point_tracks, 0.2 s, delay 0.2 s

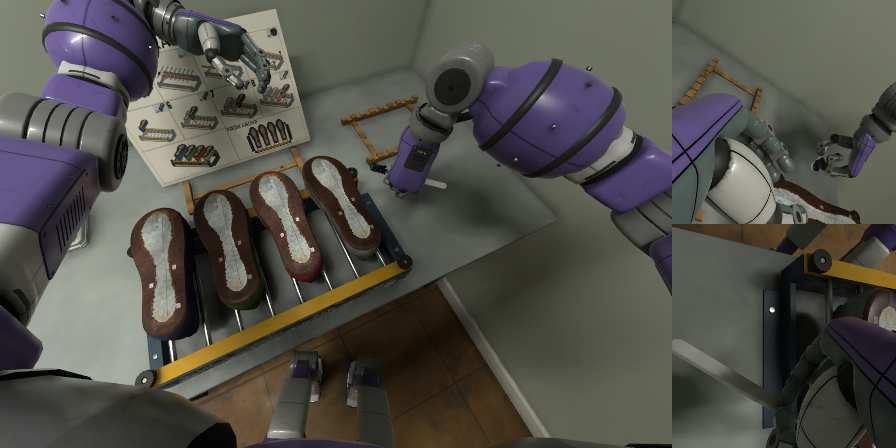R 134 -101 514, -7 -9 99, -25 97 7, 0, tips 18 35 106, 19 54 108, 6 43 67, -10 41 59. L -147 -248 414, 53 85 -2, -75 46 -48, 30, tips 15 -25 124, 21 -69 125, 4 -69 125, -13 -70 121. Base. Head 6 63. Camera 535, 0 -45 -89
0: (422.4, 167.8, 0.395)
1: (399.6, 170.7, 0.513)
2: (397.0, 180.0, 0.515)
3: (0.018, 0.035, 0.106)
4: (0.019, 0.054, 0.108)
5: (0.006, 0.043, 0.067)
6: (-0.010, 0.041, 0.059)
10: (212.4, 19.0, 0.417)
11: (235.3, 80.2, 0.403)
12: (262.0, 75.3, 0.426)
13: (0.015, -0.025, 0.124)
14: (0.021, -0.069, 0.125)
15: (0.004, -0.069, 0.125)
16: (-0.013, -0.070, 0.121)
base: (0.000, 0.000, 0.000)
head: (0.100, 1.099)

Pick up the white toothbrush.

0: (405.5, 164.0, 0.376)
1: (379.3, 156.3, 0.487)
2: (378.4, 166.5, 0.492)
3: (0.018, 0.038, 0.105)
4: (0.020, 0.052, 0.106)
10: (212.8, 2.3, 0.390)
11: (235.2, 80.4, 0.402)
12: (262.9, 71.8, 0.416)
16: (-0.013, -0.070, 0.122)
head: (0.100, 1.098)
